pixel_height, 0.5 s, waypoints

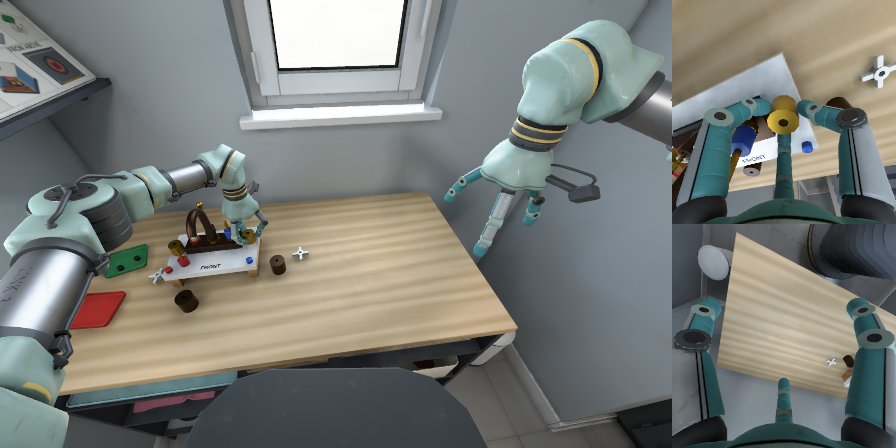R 277 305 332, 0 100 0, -100 0 -1, 142, tips 0 -82 147, 71 41 147, -71 41 147. L -266 534 515, -3 100 -1, 96 3 26, 35, tips 0 26 146, 23 -12 146, -22 -12 146. Base. Camera 627, 0 69 72, 100 0 0

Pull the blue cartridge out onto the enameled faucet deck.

R485218321 L229222145500501500495t500497499i496502499m504502499 B500501500
